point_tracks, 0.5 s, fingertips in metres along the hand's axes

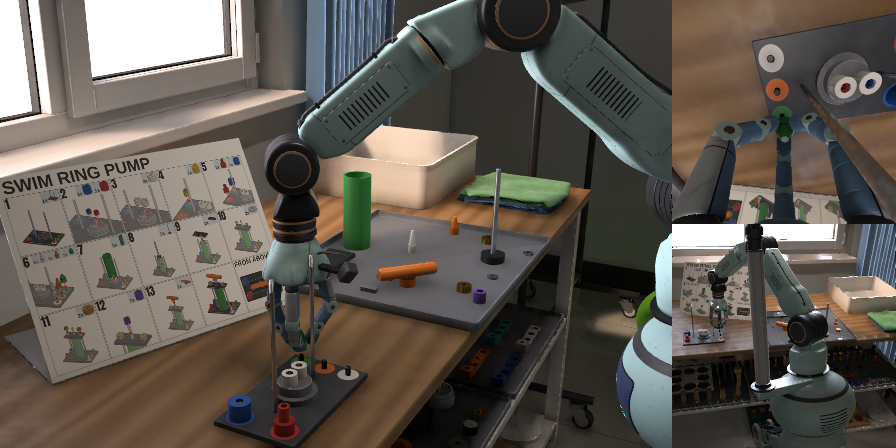R -51 161 1120, 3 96 28, -92 13 -36, 16, tips 0 -15 146, 13 8 146, -15 8 146. Base. Camera 565, 0 -95 -32
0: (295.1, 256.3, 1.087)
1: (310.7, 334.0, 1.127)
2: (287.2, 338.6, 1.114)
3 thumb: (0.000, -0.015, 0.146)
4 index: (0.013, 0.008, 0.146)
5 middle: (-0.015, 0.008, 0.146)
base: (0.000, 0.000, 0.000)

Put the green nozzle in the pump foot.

0: (295.9, 259.9, 1.091)
1: (306.1, 338.3, 1.127)
2: (292.5, 341.0, 1.120)
3 thumb: (0.000, -0.005, 0.141)
4 index: (0.001, 0.001, 0.140)
5 middle: (-0.001, 0.001, 0.139)
